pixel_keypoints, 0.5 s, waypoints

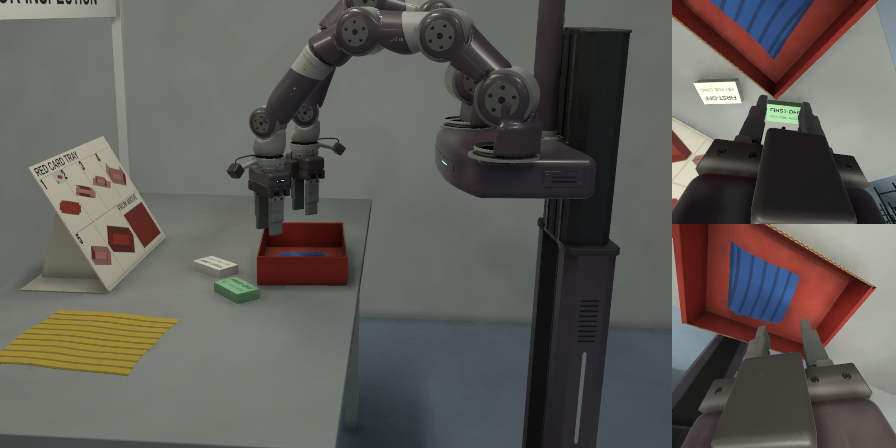R -73 -40 1859, -1 96 26, -58 -22 78, 46. L -143 4 1695, -2 96 27, 56 24 -80, 46. Base. Camera 580, 1 -97 -26

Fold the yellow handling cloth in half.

R449396475462476483436472468 L424422454439511463410506446 B500500500
